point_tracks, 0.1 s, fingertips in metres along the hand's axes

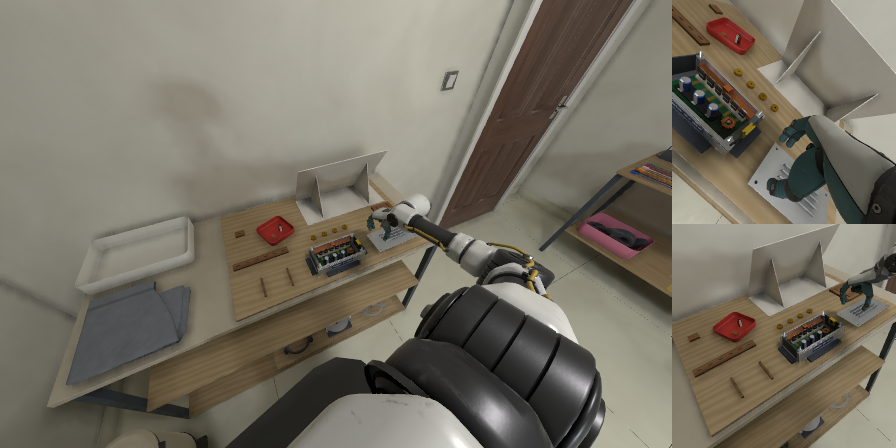R 167 33 882, 0 70 71, -60 -57 56, 57, tips 15 11 124, 24 83 125, 7 82 125, -10 40 66, -22 39 60. Base. Head -39 45. Camera 760, 0 -70 -71
0: (382.0, 208.6, 0.796)
1: (384.4, 237.3, 0.860)
2: (370.7, 225.7, 0.904)
3 thumb: (0.015, 0.011, 0.124)
4 index: (0.024, 0.083, 0.125)
5 middle: (0.007, 0.082, 0.125)
6 ring: (-0.010, 0.040, 0.066)
7 little: (-0.022, 0.039, 0.060)
base: (0.000, 0.000, 0.000)
head: (-0.681, 0.792)

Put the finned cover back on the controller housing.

0: (382.2, 208.6, 0.795)
1: (384.5, 237.4, 0.859)
2: (370.8, 225.7, 0.902)
base: (-0.005, -0.014, -0.047)
